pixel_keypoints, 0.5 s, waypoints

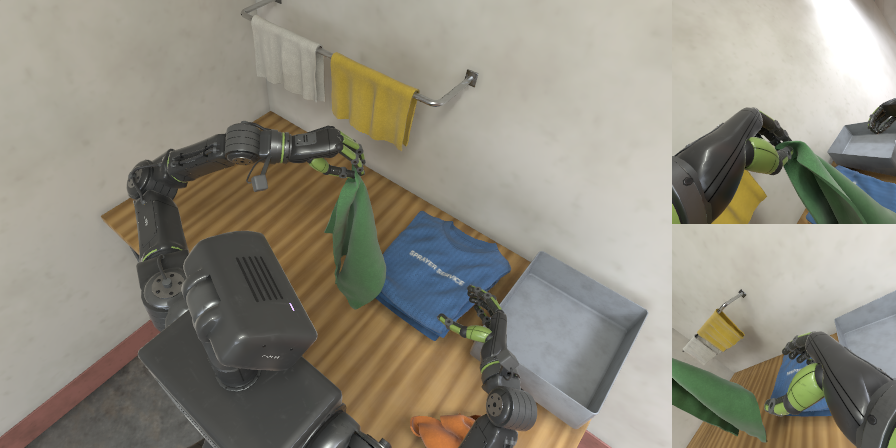R 252 166 940, -63 -42 65, 76 -53 39, 77, tips 15 1 124, 21 93 125, 4 93 125, -13 93 121, -27 92 108. L 35 -104 922, 67 43 60, -74 48 47, 0, tips 18 -45 121, 21 -61 126, 3 -59 125, -12 -53 121, -27 -55 110. Base. Camera 1924, 0 -65 -76

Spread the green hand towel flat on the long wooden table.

R668673506602634495636593498t500499500i501501500m500500500r500502500l499504499 L470338465514388465521379464t502474485i499523490m501510496r500499500l499499500 B500500500
